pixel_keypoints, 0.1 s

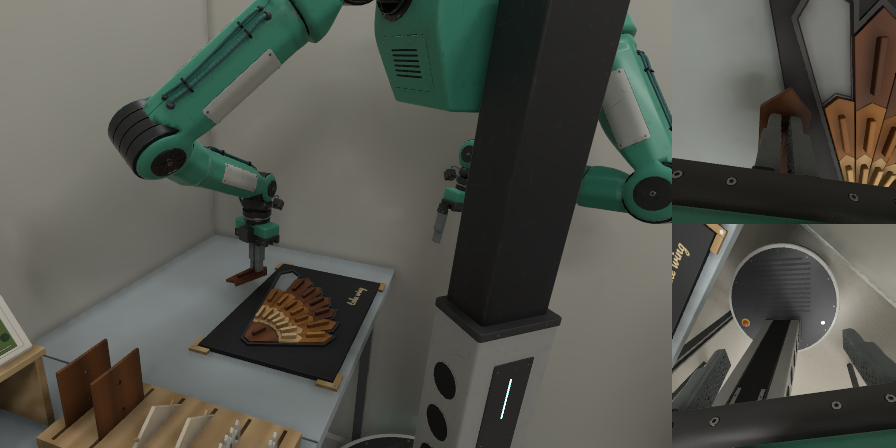R 295 35 1074, -20 95 26, 85 4 52, 110. L -201 105 1096, -7 94 33, 79 26 -56, 7. Base. Camera 561, 7 -94 -34

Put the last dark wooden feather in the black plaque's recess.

R630450500598519500635520500 L440490529442556532436554525 B500500500
